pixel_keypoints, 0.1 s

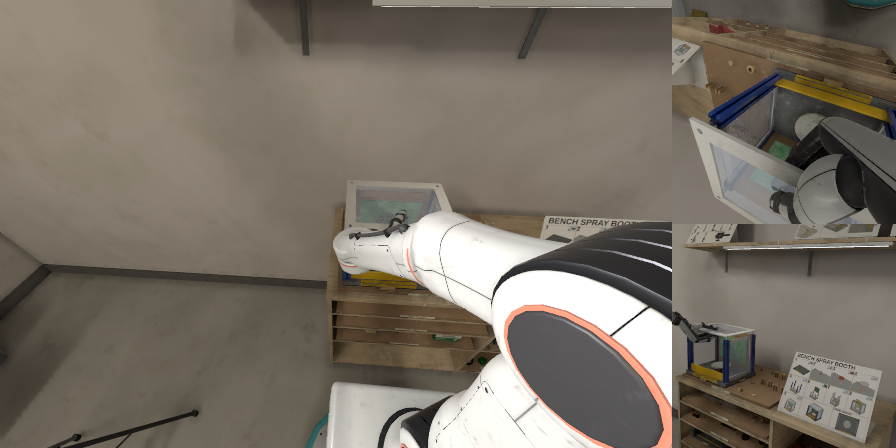R 202 -18 756, 48 -67 57, 13 70 70, 0, tips 21 56 176, 29 78 178, 6 76 177, -18 73 172, -39 76 155. Base. Camera 821, 0 -72 -69

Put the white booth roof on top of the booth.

R551533504565487503564494503t500533486i499479490m501491495r500495498l500501500
